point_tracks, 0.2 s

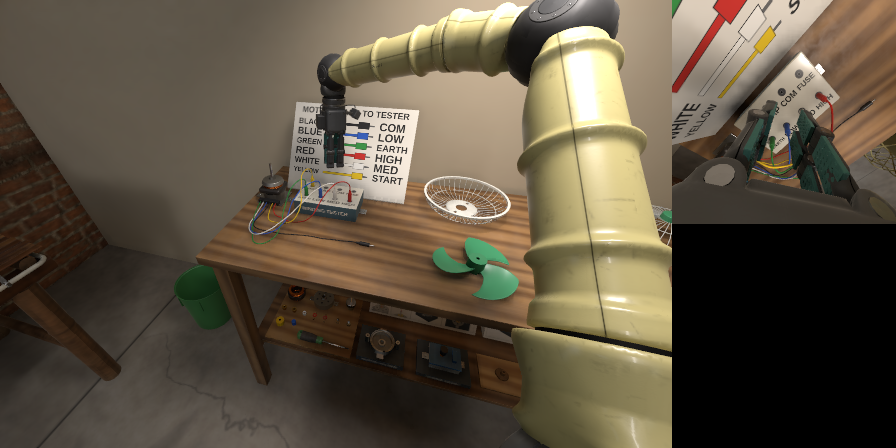R -7 -196 835, -1 84 53, 21 52 -82, 30. Head -21 37. Camera 510, 0 -80 -61
0: (332.8, 116.9, 0.771)
1: (331.1, 155.7, 0.856)
2: (334.5, 161.1, 0.815)
head: (-0.375, 0.651)

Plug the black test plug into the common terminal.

0: (330.2, 120.8, 0.746)
1: (335.9, 160.2, 0.830)
2: (338.6, 165.6, 0.788)
head: (-0.373, 0.651)
